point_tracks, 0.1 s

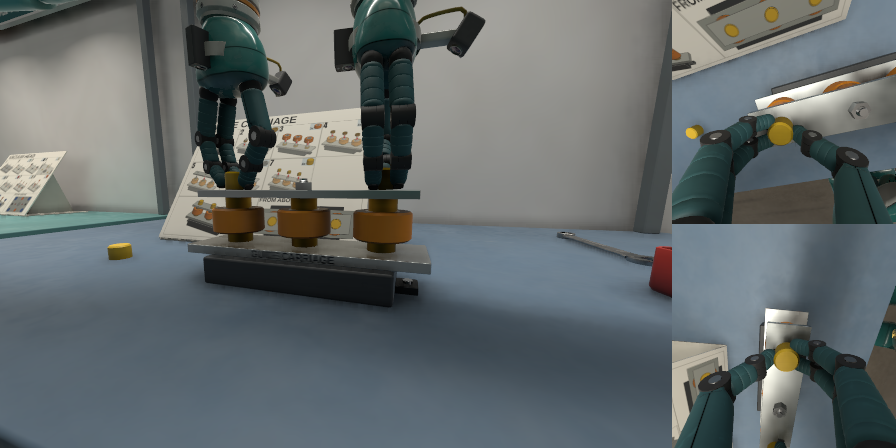R 48 -50 237, 3 99 11, -14 12 -98, 15, tips 0 -16 144, 12 14 145, -12 17 146. L -114 -57 280, -4 97 23, 81 16 -56, 15, tips 0 15 144, 12 -18 147, -12 -16 145. Base. Camera 101, 0 -99 -14
0: (382.6, 41.5, 0.224)
1: (382.6, 173.9, 0.254)
2: (384.7, 170.7, 0.220)
3: (0.000, -0.016, 0.144)
4: (0.012, 0.014, 0.145)
5: (-0.012, 0.017, 0.146)
10: (231.0, 57.9, 0.253)
11: (246.4, 174.9, 0.270)
12: (228.8, 173.5, 0.290)
13: (0.000, 0.015, 0.144)
14: (0.012, -0.018, 0.147)
15: (-0.012, -0.016, 0.145)
base: (0.000, 0.000, 0.000)

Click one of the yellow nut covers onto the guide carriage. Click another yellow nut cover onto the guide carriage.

0: (380.5, 56.6, 0.227)
1: (382.6, 185.1, 0.250)
2: (383.8, 184.0, 0.229)
3: (0.000, 0.001, 0.136)
4: (0.012, 0.002, 0.140)
5: (-0.012, 0.002, 0.140)
10: (232.3, 71.3, 0.257)
11: (242.6, 185.2, 0.277)
12: (232.3, 184.0, 0.288)
13: (0.000, -0.003, 0.136)
14: (0.012, -0.002, 0.140)
15: (-0.012, -0.003, 0.140)
